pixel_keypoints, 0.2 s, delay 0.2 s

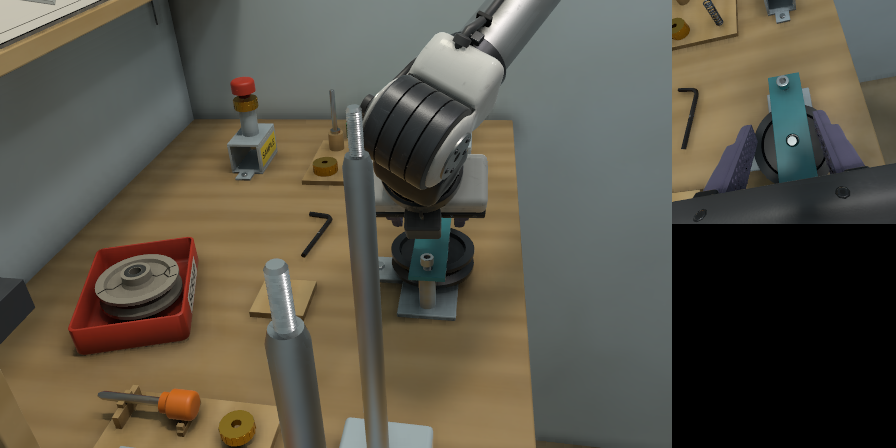R 98 -9 657, 18 25 95, 98 1 -19, 54. Base. Camera 421, -8 -85 -52

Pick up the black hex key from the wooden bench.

R570374553536455530579445556 B500500500
